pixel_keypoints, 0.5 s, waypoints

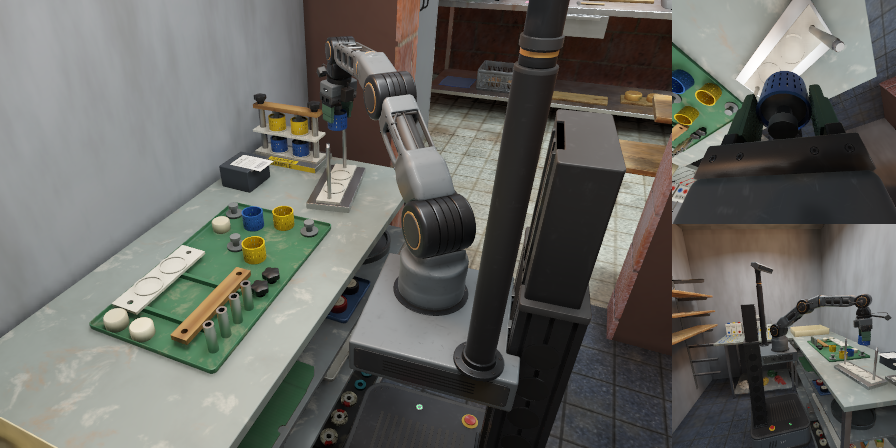R 3 -321 1465, -5 79 61, 76 -37 54, 57. Base. Camera 1575, -2 -84 -55

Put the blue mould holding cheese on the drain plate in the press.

R505325549495385549512375544 B500500500
